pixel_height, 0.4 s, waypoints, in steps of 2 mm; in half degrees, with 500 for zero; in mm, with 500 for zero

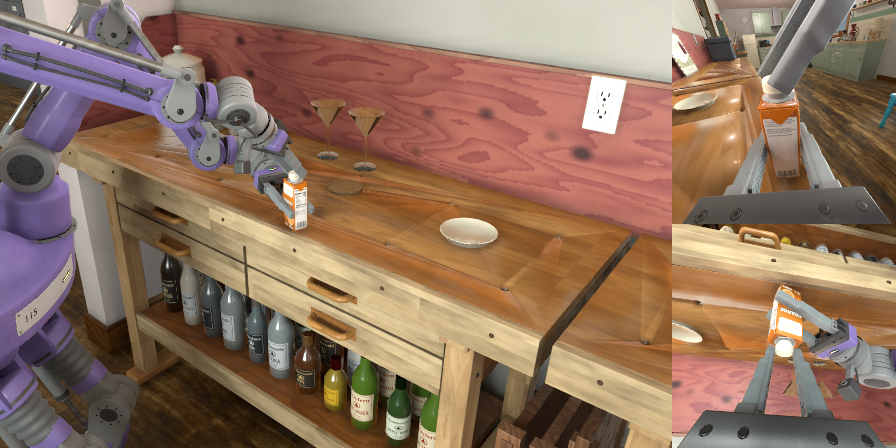R -81 464 1164, 38 74 55, -82 0 57, 27. L -72 548 1151, 53 26 -81, -84 0 -55, 37. Camera 1473, 0 45 89, 100 -1 0

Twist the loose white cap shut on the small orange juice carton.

R294170504500515500497 L299209462500500500498
